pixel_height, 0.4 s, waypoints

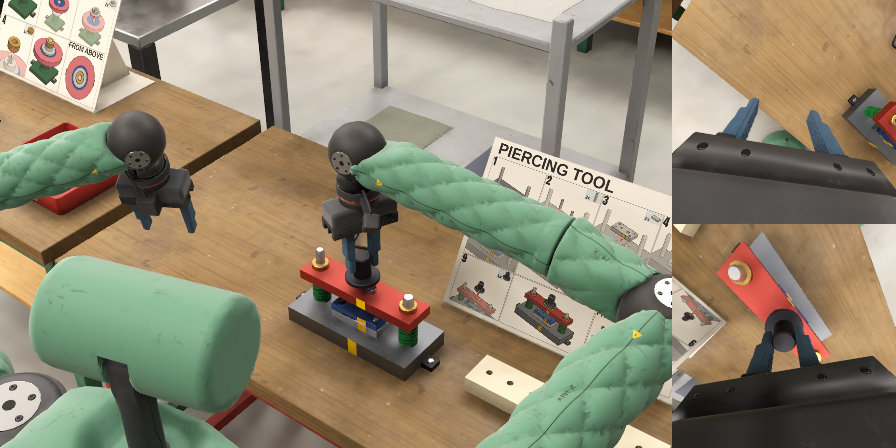R -2 995 1260, 0 100 -1, -91 0 -41, 29. L -323 968 1345, 6 96 29, 98 0 -19, 68. Camera 1149, -3 59 81, 100 4 0

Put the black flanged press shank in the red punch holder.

R361262150500500500489 L168222182
